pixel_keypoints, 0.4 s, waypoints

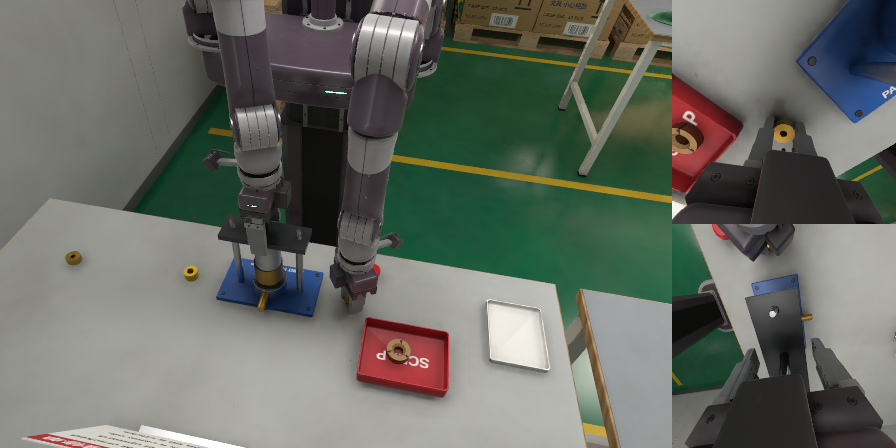R -126 13 821, -4 70 72, -18 70 -69, 76. L 32 154 918, -4 70 72, -37 -68 64, 29. Base. Camera 1596, 5 -70 -71

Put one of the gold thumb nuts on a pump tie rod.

R415408470429462474413518471 L521531461512581461519603466
